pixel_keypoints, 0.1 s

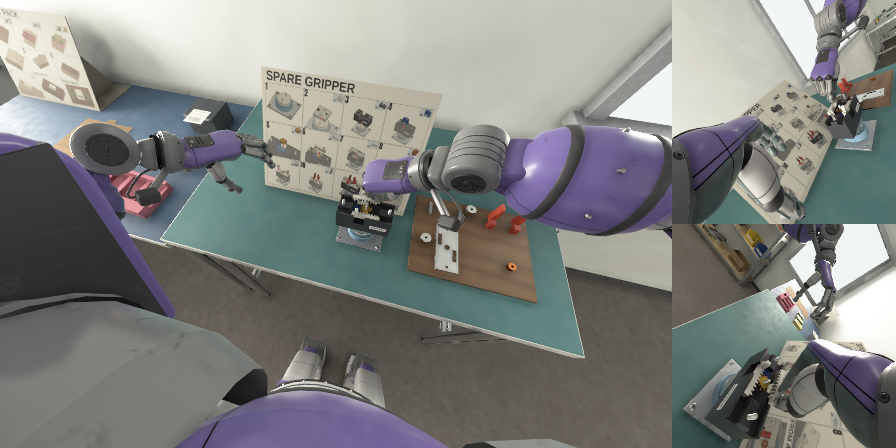R 92 -61 500, 6 17 98, -96 -25 11, 0, tips 15 39 124, 16 56 125, 7 45 63, -10 43 56. L -179 -105 487, 29 29 91, -77 63 5, 74, tips 15 -2 125, 21 -91 126, 4 -92 125, -13 -92 122. Base. Head 15 61. Camera 1402, 0 -48 -87

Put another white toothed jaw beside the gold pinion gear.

R553432510545462510537458508t501512496i502488495m500500501r500500500 L372374500401446500432407500t501500500i500499500m500500500r500500500 B500500500
